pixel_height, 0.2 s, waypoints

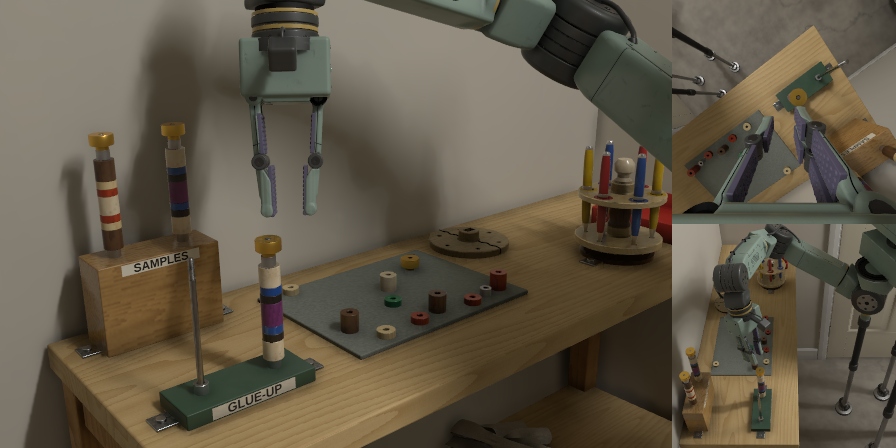R -49 196 707, 0 98 -21, -100 -1 -2, 26. Camera 374, -1 30 95, 100 2 0

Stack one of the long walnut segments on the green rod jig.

R318221143510503499500
